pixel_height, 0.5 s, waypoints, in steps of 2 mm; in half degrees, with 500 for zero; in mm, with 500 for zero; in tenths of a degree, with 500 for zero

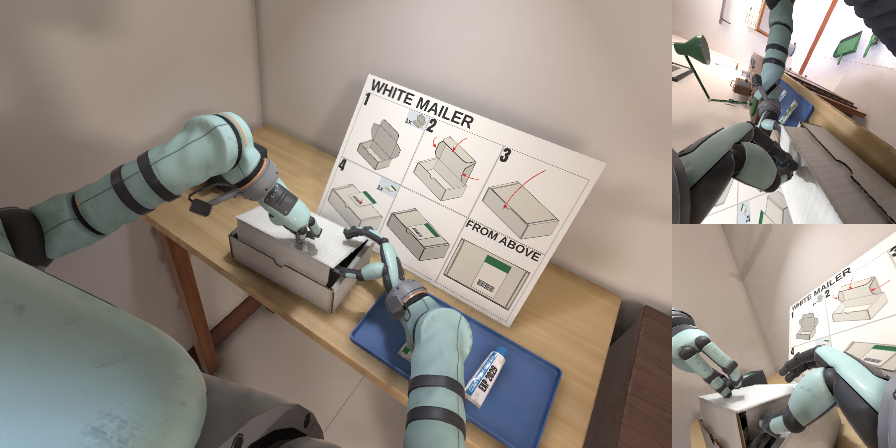R 50 511 458, -89 23 39, 31 -31 90, 52, tips 11 7 104, 18 71 105, 4 71 105. L -22 488 462, 19 93 32, -86 1 51, 0, tips 8 -38 101, 17 -40 105, 2 -44 106. Base. Camera 1384, 5 70 71, 100 -7 0

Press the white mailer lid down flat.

R365254443511492488479t501512500i500489500m500489500 L298244441500500500500t500500500i500501500m500502499 B500500500
